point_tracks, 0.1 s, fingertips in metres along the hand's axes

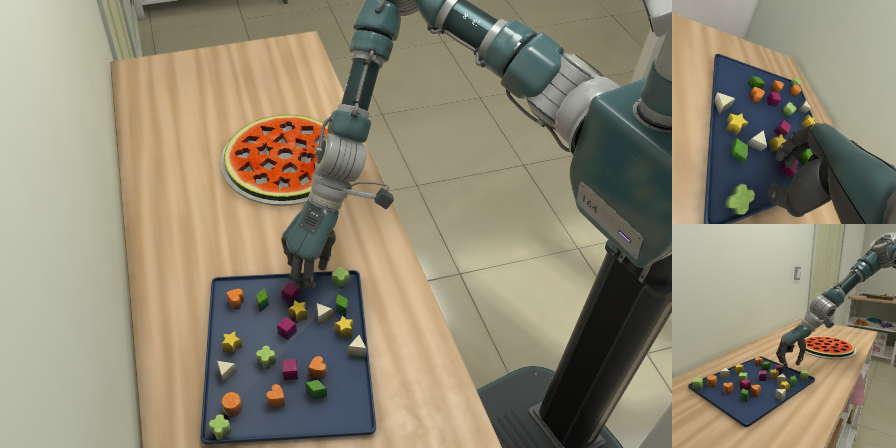R -38 89 1283, 0 67 74, -56 61 -56, 30, tips 15 24 124, 24 70 125, 6 69 125, -10 40 66, -22 39 59. Base. Camera 1067, 0 -67 -74
0: (312.8, 227.5, 1.194)
1: (322.1, 262.7, 1.297)
2: (306.3, 280.7, 1.268)
3 thumb: (0.015, 0.024, 0.124)
4 index: (0.024, 0.070, 0.125)
5 middle: (0.006, 0.069, 0.125)
6 ring: (-0.010, 0.040, 0.066)
7 little: (-0.022, 0.039, 0.059)
base: (0.000, 0.000, 0.000)

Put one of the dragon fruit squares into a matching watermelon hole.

0: (310.0, 227.5, 1.191)
1: (319.7, 262.7, 1.293)
2: (303.6, 280.8, 1.265)
3 thumb: (0.015, 0.023, 0.124)
7 little: (-0.021, 0.039, 0.059)
